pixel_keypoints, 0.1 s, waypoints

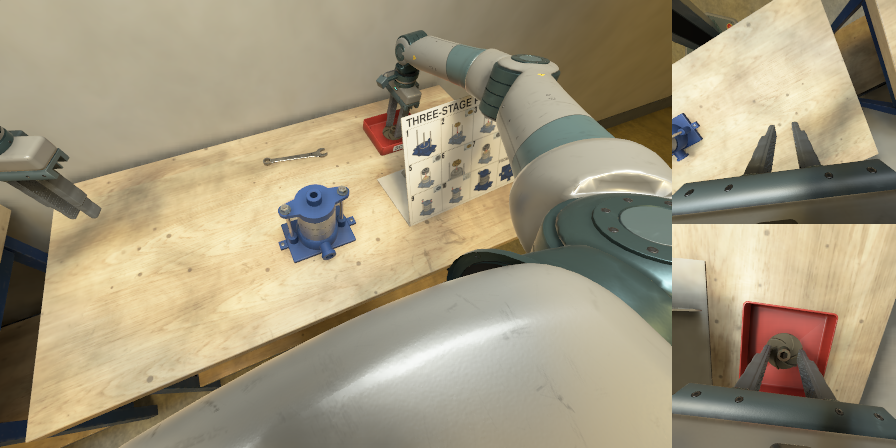R 199 -329 945, 0 50 86, -38 -80 47, 50. L -493 -26 535, 0 50 87, -100 5 -3, 30. Base. Head -28 60. Camera 687, 0 -50 -87

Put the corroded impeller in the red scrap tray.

R565301484562360485553341486 L186417500234479500260478500 B500500500 E504498
